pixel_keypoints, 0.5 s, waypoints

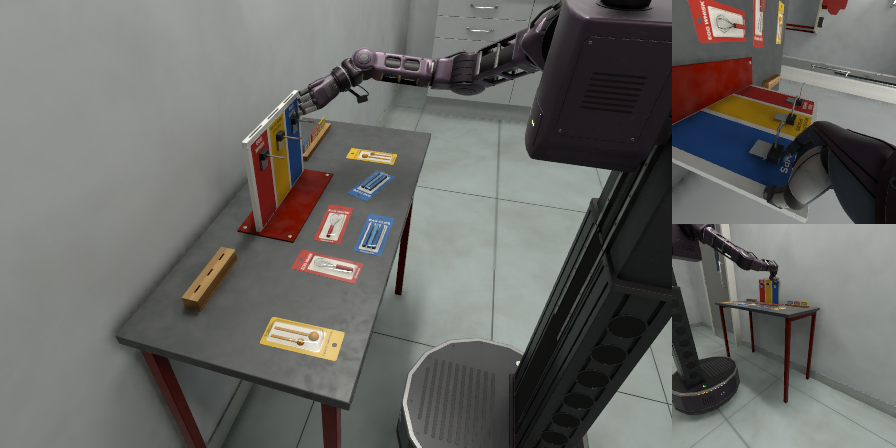R -93 -298 1127, -81 27 52, -30 58 -76, 23, tips 12 15 104, 11 64 105, 5 36 62, -9 34 55, -18 33 50. Base. Camera 1459, -1 -78 -62

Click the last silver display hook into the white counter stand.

R510291482476317487469328482t500500500i502500501m500500500r500500499l501500499 B500500500
